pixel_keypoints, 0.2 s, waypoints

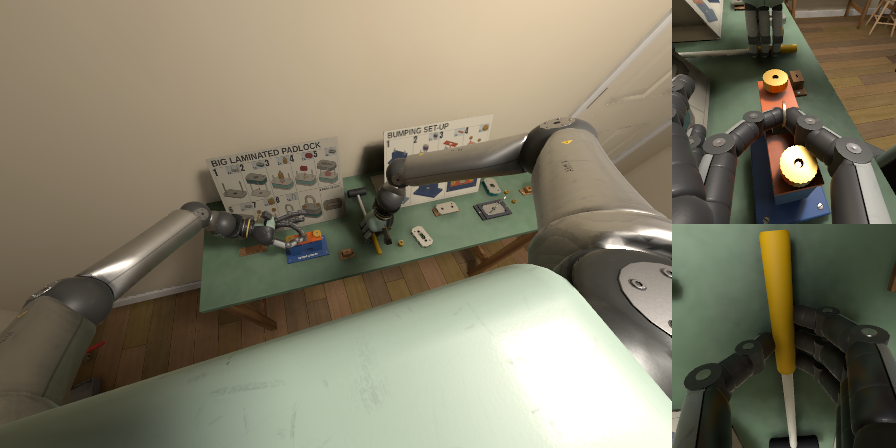R 138 39 830, -6 50 87, -97 18 -17, 12, tips 0 -15 144, 23 15 146, 0 15 146, -23 15 146. L -116 40 731, 94 17 31, 1 87 -49, 0, tips 0 7 144, 23 -78 145, 0 -6 146, -23 -78 146. Base. Head -16 58. Camera 1599, 0 -52 -85

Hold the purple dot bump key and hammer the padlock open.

R555486506540512498536512495t500522489i500489496m500487495r500487495 L426508500463521501464513500t500477486i500499500m500527483 B500500500 E501500
